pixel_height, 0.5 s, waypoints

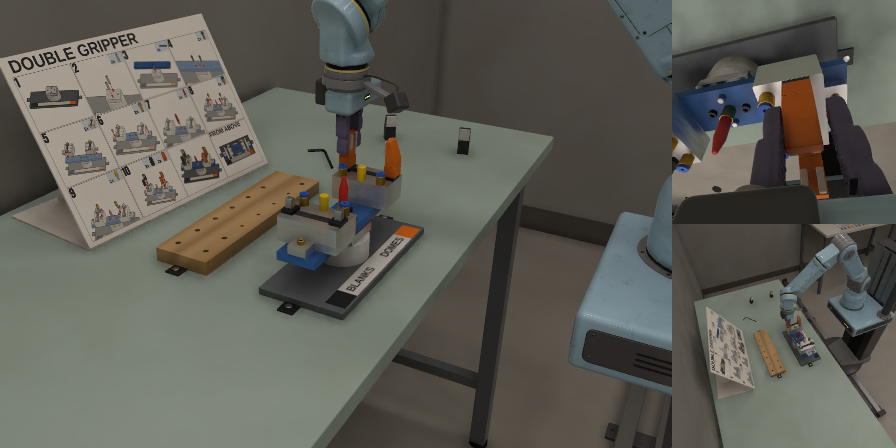R 21 398 1046, 0 100 0, 47 0 88, 28. Base. Camera 549, 1 45 89, 100 -2 0

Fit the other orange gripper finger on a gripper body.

R343137161500500500500 B500500500
